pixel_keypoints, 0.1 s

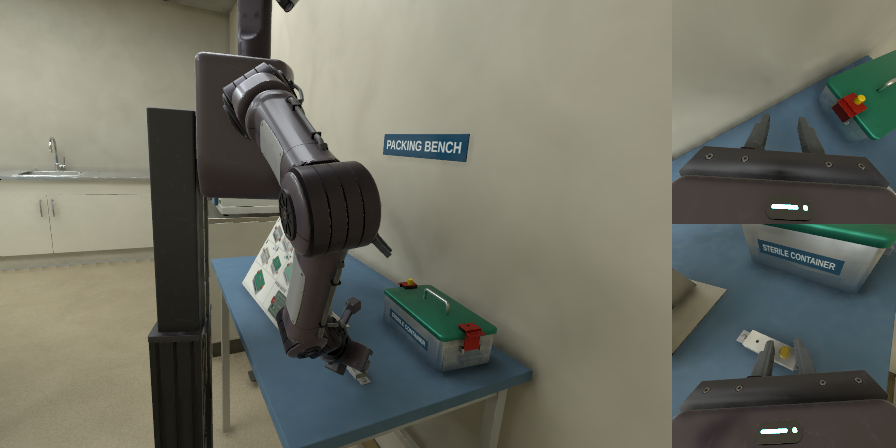R 51 310 810, 39 51 76, 82 17 -54, 27. L 178 96 1228, 68 73 1, -20 20 -96, 40. Base. Camera 506, 6 -97 -22

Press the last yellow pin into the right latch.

R501682500517699492525704508 L527502500 B500500500
